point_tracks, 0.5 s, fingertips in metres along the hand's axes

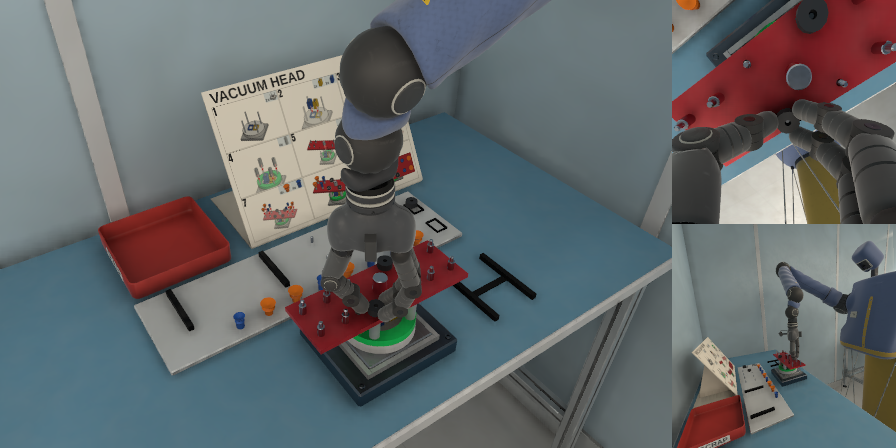R 52 110 842, 6 78 62, 100 -1 -8, 12, tips 0 -17 174, 15 18 177, -15 17 176. Base. Camera 755, 0 -78 -63
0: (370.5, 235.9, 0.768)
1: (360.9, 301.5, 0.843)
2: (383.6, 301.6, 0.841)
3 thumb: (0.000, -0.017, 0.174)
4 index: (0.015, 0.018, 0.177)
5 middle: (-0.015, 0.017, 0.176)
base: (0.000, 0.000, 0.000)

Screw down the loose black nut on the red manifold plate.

0: (371.1, 234.1, 0.770)
1: (365.8, 299.2, 0.846)
2: (379.2, 302.5, 0.840)
3 thumb: (0.000, 0.001, 0.166)
4 index: (0.015, 0.001, 0.171)
5 middle: (-0.015, 0.001, 0.171)
